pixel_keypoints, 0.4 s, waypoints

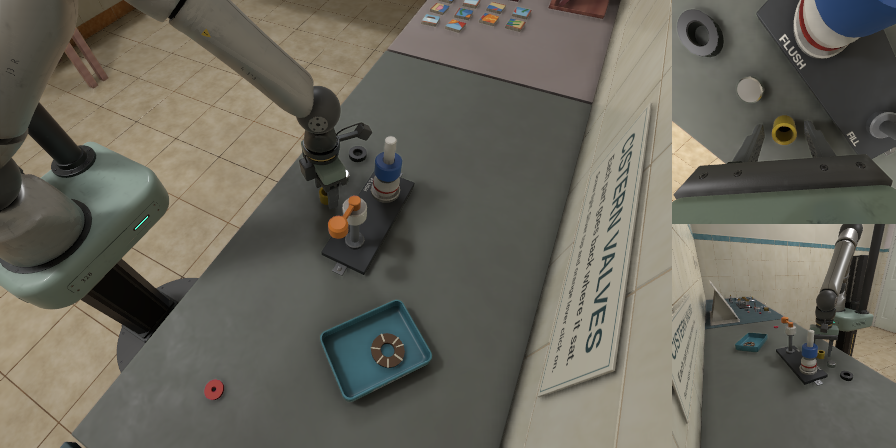R -21 -69 794, 4 55 83, 45 73 -51, 57. Camera 646, -4 -55 -83

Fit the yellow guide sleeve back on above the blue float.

R486397506
